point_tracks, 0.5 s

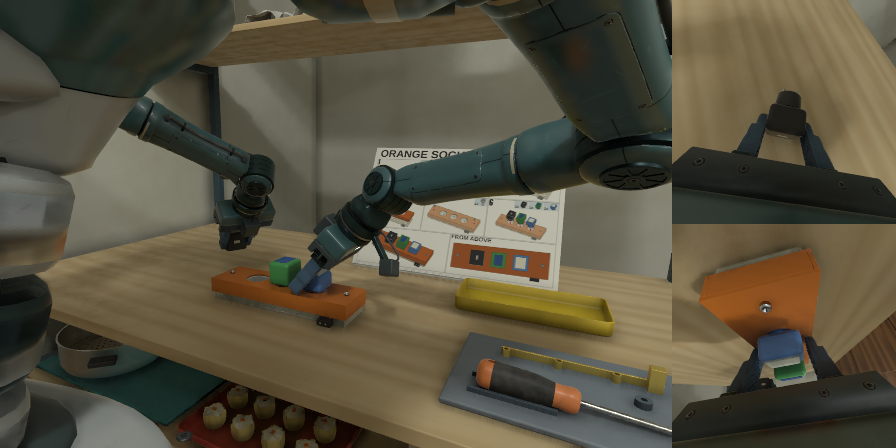R -47 92 678, -59 68 44, -45 18 -88, 58. L -220 37 889, -37 60 71, 83 -13 54, 45. Base. Camera 281, 1 -98 -20
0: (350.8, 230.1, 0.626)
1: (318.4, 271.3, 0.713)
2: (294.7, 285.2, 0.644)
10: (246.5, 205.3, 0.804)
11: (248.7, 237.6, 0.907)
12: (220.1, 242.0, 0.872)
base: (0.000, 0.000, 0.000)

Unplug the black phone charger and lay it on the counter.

0: (350.5, 235.3, 0.627)
1: (318.9, 276.7, 0.714)
2: (295.2, 290.9, 0.645)
10: (248.1, 225.9, 0.814)
11: (246.8, 254.6, 0.915)
12: (222.6, 258.1, 0.885)
